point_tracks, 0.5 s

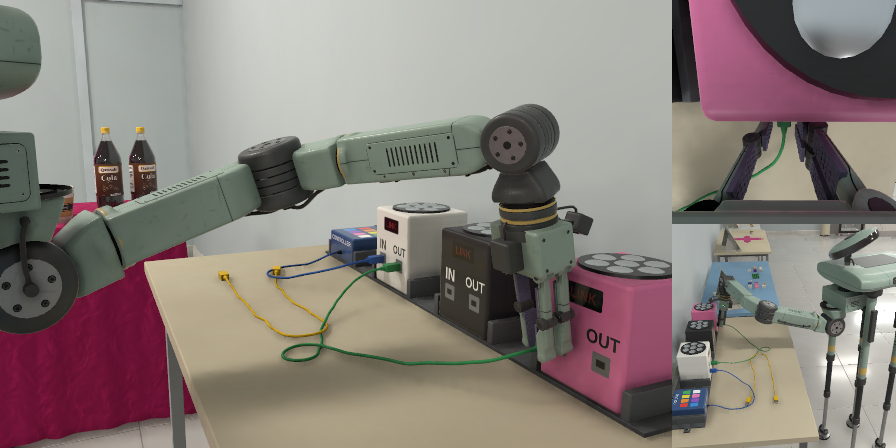R 251 137 725, 19 95 26, 38 17 -91, 29. Base. Camera 340, 0 -98 -18
0: (530.7, 243.1, 0.694)
1: (527.3, 328.9, 0.747)
2: (555.3, 342.5, 0.703)
base: (0.000, 0.000, 0.000)

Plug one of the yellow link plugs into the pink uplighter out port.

0: (523.8, 223.6, 0.685)
1: (519.2, 311.6, 0.739)
2: (548.4, 324.8, 0.694)
